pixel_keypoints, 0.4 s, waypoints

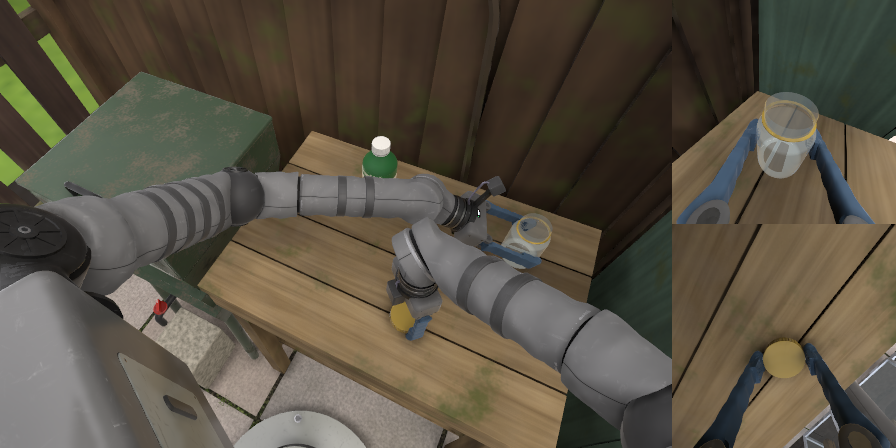R 137 173 788, 5 54 84, 30 80 -53, 61. L 384 37 823, 91 33 26, -16 84 -52, 71. Camera 781, -5 -54 -84

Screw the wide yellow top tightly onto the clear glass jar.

R591587455574603458589652465 L639498485691555489687503483
